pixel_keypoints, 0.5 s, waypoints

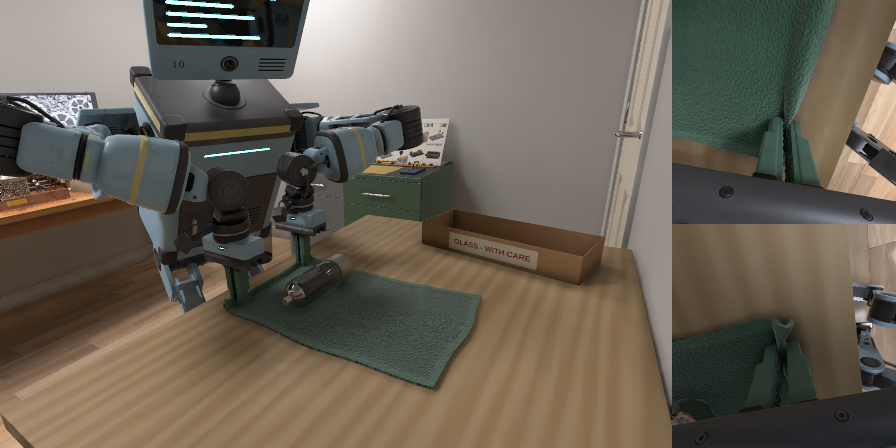R -180 137 719, 5 95 30, -82 -13 55, 8. L -76 82 879, 4 95 30, -82 -15 56, 5. Base. Camera 355, -4 -95 -30

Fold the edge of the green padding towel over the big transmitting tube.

R398503484410597486402593482 L465465486466540485471543490 B500500500
